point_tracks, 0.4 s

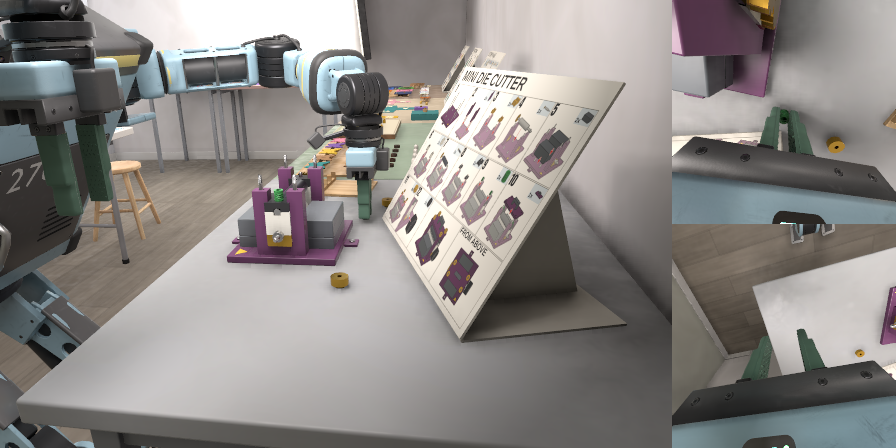R -237 -27 487, 5 95 32, 18 -33 93, 37. L 54 -26 949, 4 94 33, 17 -33 93, 13. Base. Camera 311, -4 -94 -33
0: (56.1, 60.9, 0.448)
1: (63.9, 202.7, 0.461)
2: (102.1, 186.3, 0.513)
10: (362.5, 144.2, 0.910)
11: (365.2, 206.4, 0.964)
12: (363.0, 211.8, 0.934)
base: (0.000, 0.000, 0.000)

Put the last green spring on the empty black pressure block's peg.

0: (56.0, 60.9, 0.448)
1: (63.8, 202.7, 0.461)
2: (102.1, 186.3, 0.513)
10: (340.4, 98.2, 0.890)
11: (344.0, 165.2, 0.939)
12: (342.2, 167.7, 0.920)
